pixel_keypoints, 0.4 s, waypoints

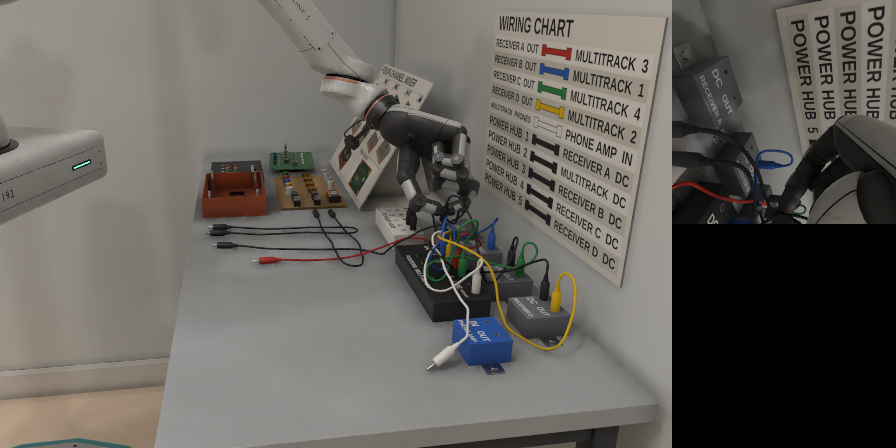R 179 -16 1006, 11 90 -42, 99 -6 14, 0, tips 25 53 154, 26 79 157, 10 64 89, -14 61 80, -31 59 72. Base. Camera 422, 0 -94 -34

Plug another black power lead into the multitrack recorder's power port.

R591413504597508504612506505t502506496i501494497m500500500r499500500l500500501 B500500500
